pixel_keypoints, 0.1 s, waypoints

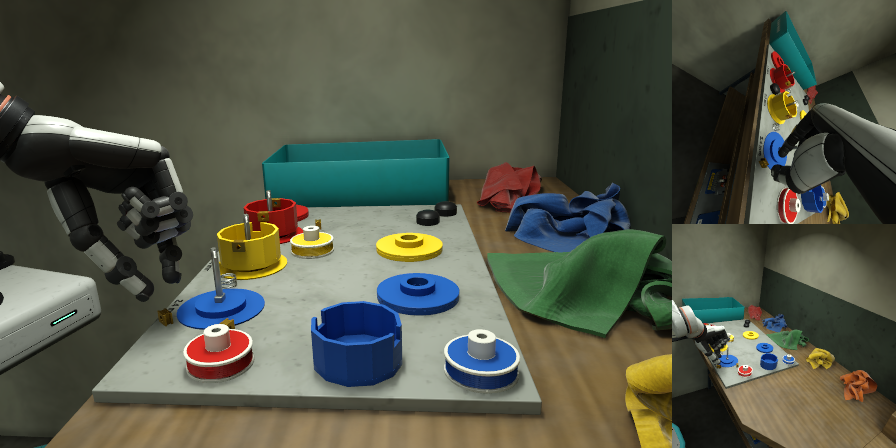R -203 57 587, 43 90 10, 53 -34 77, 5, tips 21 47 177, 22 86 178, 9 62 105, -14 57 93, -30 56 84. Base. Camera 1095, -5 -95 -30

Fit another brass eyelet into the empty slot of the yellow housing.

R268431501308585498329568504t500500500i501500500m500500499r500500499l500500500 B500500500
